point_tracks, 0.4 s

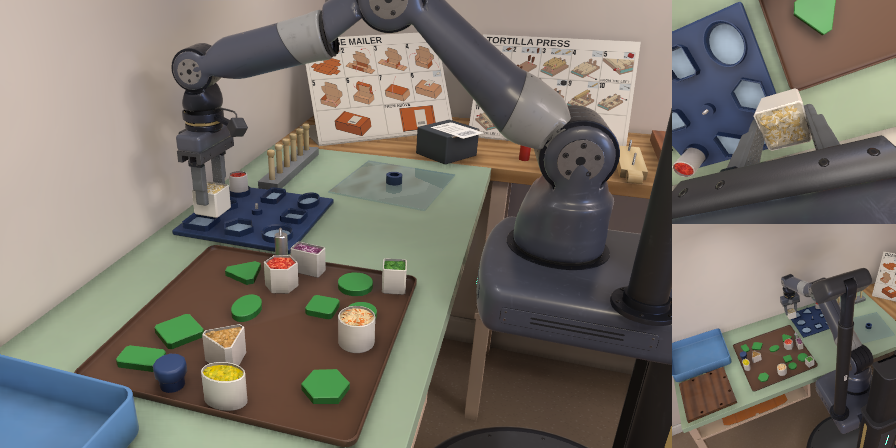R -226 -58 1097, 1 90 43, -35 40 -84, 49. Base. Camera 537, 0 -90 -44
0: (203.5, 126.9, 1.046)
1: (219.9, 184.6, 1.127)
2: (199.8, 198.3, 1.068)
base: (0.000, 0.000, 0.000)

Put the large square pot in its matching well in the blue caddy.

0: (191.2, 122.0, 1.109)
1: (205.0, 178.0, 1.185)
2: (189.9, 188.2, 1.137)
